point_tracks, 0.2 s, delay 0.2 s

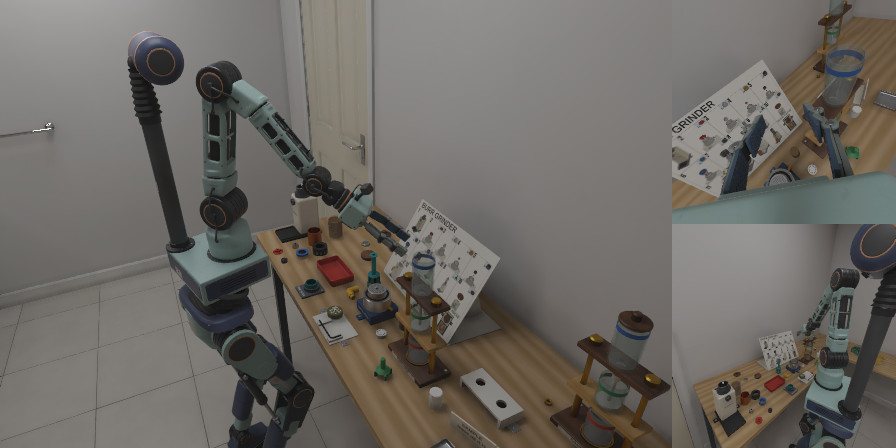R 177 48 1241, 81 58 10, -23 47 -85, 68. Base. Camera 1737, -5 -88 -47
0: (364.4, 215.2, 1.229)
1: (401.5, 232.9, 1.278)
2: (397.9, 249.0, 1.203)
base: (0.000, 0.000, 0.000)

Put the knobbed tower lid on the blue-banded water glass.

0: (365.2, 213.4, 1.270)
1: (399.8, 229.4, 1.327)
2: (399.0, 244.8, 1.251)
